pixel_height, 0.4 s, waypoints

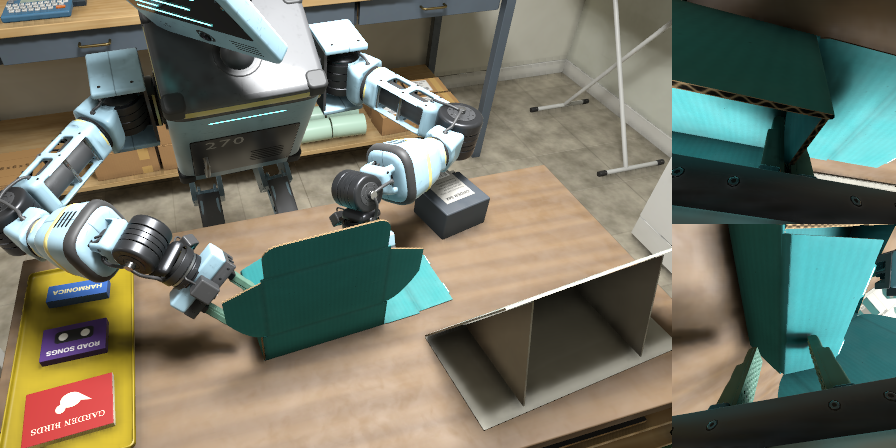R -146 728 562, 71 70 -6, 63 -60 49, 52. L 68 797 658, 13 92 -36, 94 0 34, 2. Base. Camera 815, 0 68 73, 100 -1 0

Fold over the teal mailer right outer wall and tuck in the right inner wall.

R251308084497504507501 L367293012500500500498 B500500500
